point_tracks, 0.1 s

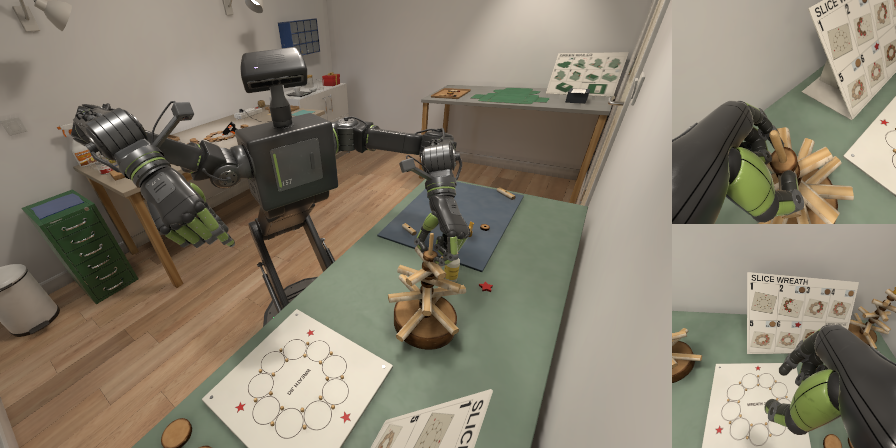R -190 17 542, 46 62 64, 47 44 -77, 18, tips 15 23 124, 15 70 125, 6 43 75, -10 40 66, -21 39 60. L 202 76 685, -32 89 33, -46 -45 77, 15, tips 17 -25 107, 17 -66 108, 6 -43 71, -10 -41 63, -21 -40 57. Base. Camera 671, -9 -83 -55
0: (167.4, 184.1, 0.465)
1: (221.5, 227.8, 0.556)
2: (226.1, 238.2, 0.527)
3: (0.015, 0.023, 0.124)
4: (0.015, 0.070, 0.125)
5: (0.006, 0.043, 0.075)
6: (-0.010, 0.040, 0.066)
7: (-0.021, 0.039, 0.060)
10: (453.1, 208.1, 0.645)
11: (423.2, 254.1, 0.698)
12: (434.3, 262.8, 0.671)
13: (0.017, -0.025, 0.107)
14: (0.017, -0.066, 0.108)
15: (0.006, -0.043, 0.071)
16: (-0.010, -0.041, 0.063)
17: (-0.021, -0.040, 0.057)
base: (0.000, 0.000, 0.000)

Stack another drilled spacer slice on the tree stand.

0: (167.4, 184.2, 0.465)
1: (221.5, 227.9, 0.556)
2: (226.1, 238.1, 0.527)
3: (0.015, 0.024, 0.124)
10: (453.2, 208.1, 0.645)
11: (422.8, 253.8, 0.699)
12: (434.7, 263.2, 0.670)
13: (0.017, -0.022, 0.107)
14: (0.017, -0.068, 0.108)
17: (-0.021, -0.040, 0.058)
